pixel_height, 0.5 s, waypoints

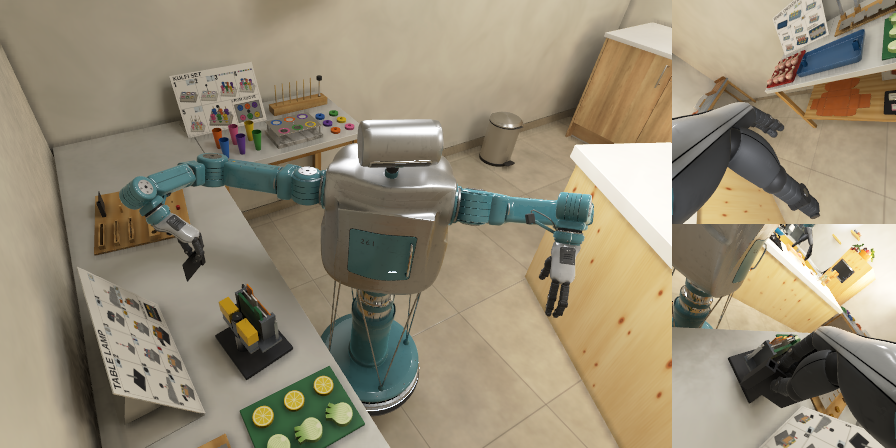R -370 867 849, 6 100 -3, 91 -7 -40, 0, tips 15 41 124, 24 53 125, 6 55 125. L 546 827 703, 0 100 0, 17 0 99, 96, tips 15 12 123, 21 -106 124, 4 -106 125. Base. Camera 1129, 2 66 75, 100 -3 0

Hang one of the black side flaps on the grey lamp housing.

R232258275500413499500t501514495i498493497m499493497 L546292302 B499500500
